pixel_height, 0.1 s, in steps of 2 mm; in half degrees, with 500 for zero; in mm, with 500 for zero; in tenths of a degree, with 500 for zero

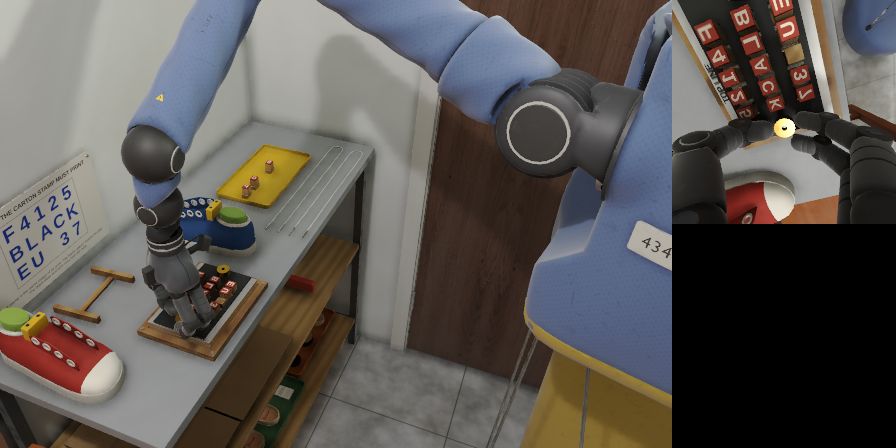R -269 808 763, 0 100 0, 71 0 -70, 22, tips 0 -24 158, 15 21 161, -15 20 160. Base. Camera 1670, 1 60 80, 100 -2 0

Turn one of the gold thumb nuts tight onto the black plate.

R180318433500500500501t500501500i500500500m500502500 B500500500
